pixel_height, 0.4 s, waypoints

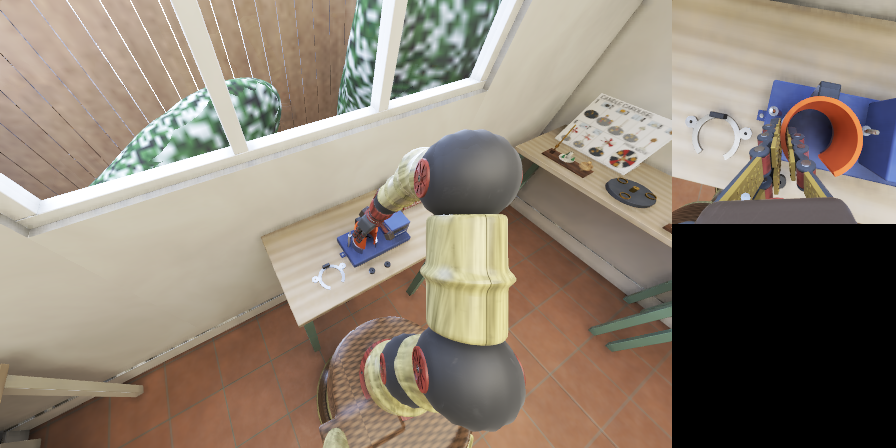R 93 784 525, -22 96 19, 73 3 68, 6. Camera 920, 0 80 60, 100 0 0

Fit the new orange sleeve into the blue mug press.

R358237128504500502494
